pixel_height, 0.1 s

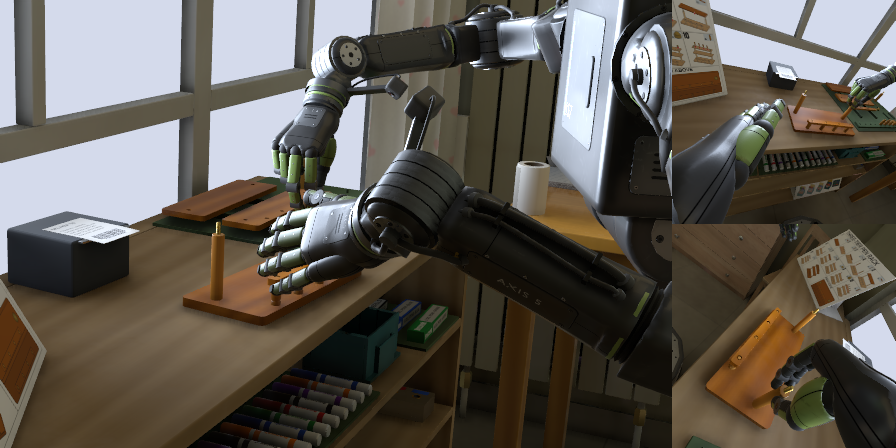R -16 373 1507, -1 100 -4, -41 -4 -91, 7, tips 14 36 123, 24 56 126, 7 60 125, -10 41 58, -21 40 52. L 51 311 1045, 35 58 74, 92 -7 -38, 29, tips 56 -104 74, 27 -143 97, 4 -153 102, -18 -145 97, -39 -122 87. Base. Camera 469, 2 26 97, 100 -6 0

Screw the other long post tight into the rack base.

R309203096501537501493t502509498i498494498m500495499r500500500l501500500 L367256158500500500500t500500501i500501501m500500501r500500499l500498497 B500500500
